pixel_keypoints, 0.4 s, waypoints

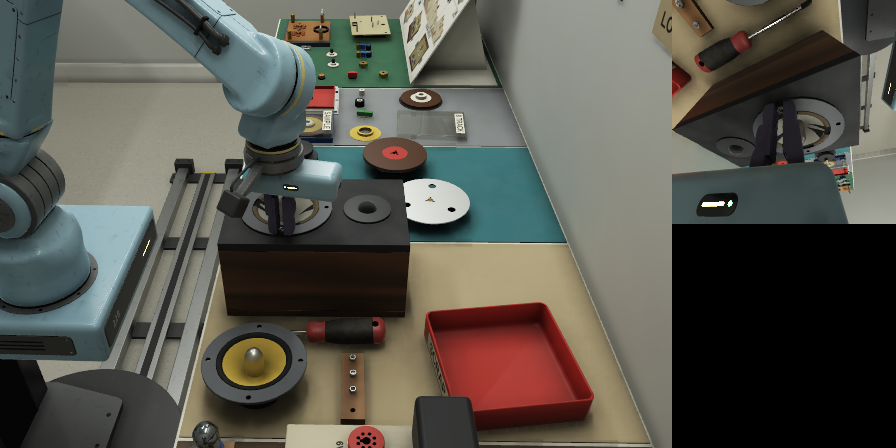R -72 -2 836, 1 81 59, -98 -13 18, 7. Base. Camera 641, -1 -80 -60

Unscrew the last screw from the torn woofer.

R437371498453495505435499493 B500500500
